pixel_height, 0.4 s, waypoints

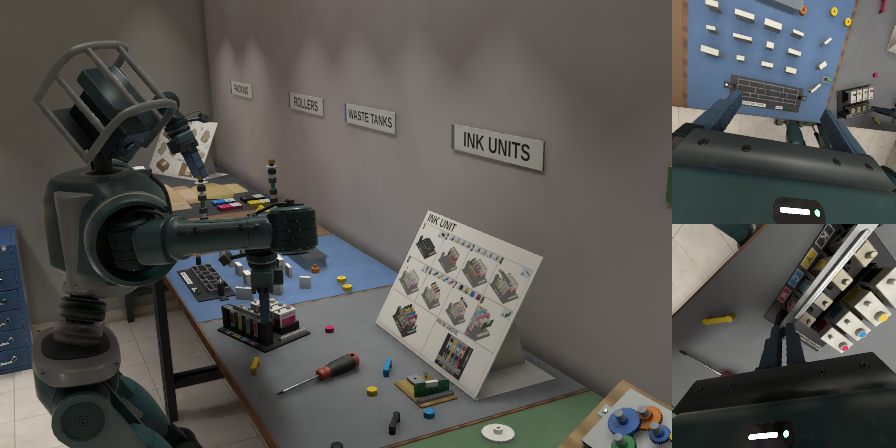R -184 627 1520, -1 100 0, -5 0 100, 8. L -395 384 1979, 36 93 -1, 37 -16 -91, 110. Base. Camera 703, -1 27 96, 100 4 0

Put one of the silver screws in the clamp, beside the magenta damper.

R264315074499600500497 L199172319 B500500500
